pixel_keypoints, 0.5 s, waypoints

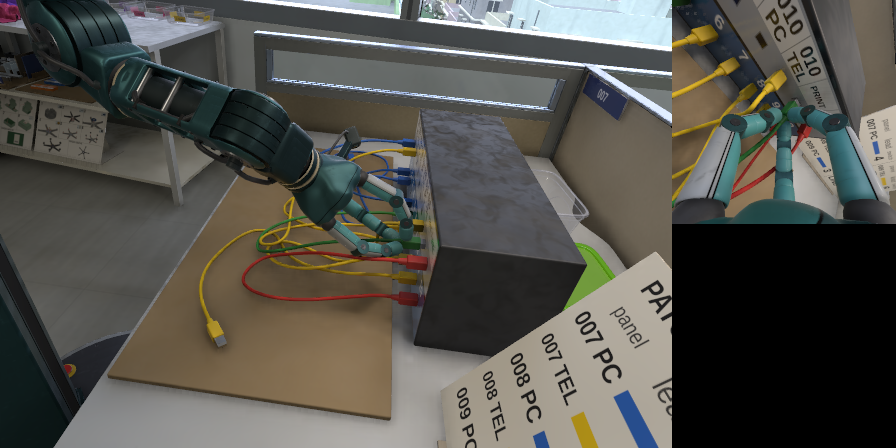R 79 20 561, 78 56 27, 20 18 -96, 8, tips 0 -12 153, 12 7 152, -9 5 153. Base. Camera 442, 7 -82 -57

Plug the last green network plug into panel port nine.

R489442497555517493561523507t500515492i482490490m518490488 B500500500
